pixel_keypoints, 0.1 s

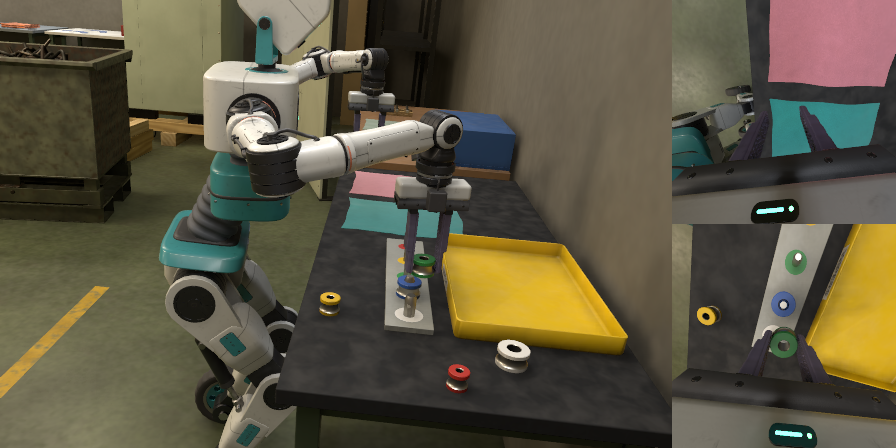R 165 77 1102, -6 93 36, 100 3 9, 43. L 91 -218 1718, -7 93 36, 100 3 9, 55. Base. Camera 567, 7 -93 -36

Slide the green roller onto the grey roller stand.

R588456543567542543594543542 L533328500 B500500500
